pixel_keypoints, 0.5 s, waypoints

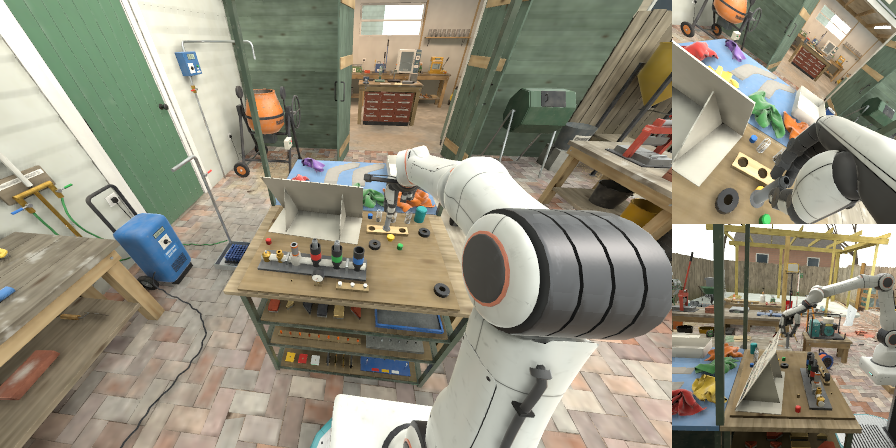R 201 -48 832, 1 73 68, 19 -67 72, 10, tips 22 51 177, 34 82 178, 9 82 178, -14 59 80, -31 59 73. Base. Head 6 40. Camera 712, 0 -77 -64

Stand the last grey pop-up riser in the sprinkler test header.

R538446388534493402535488394t500513496i499495498m500493497r499502499l501500500 B500500500
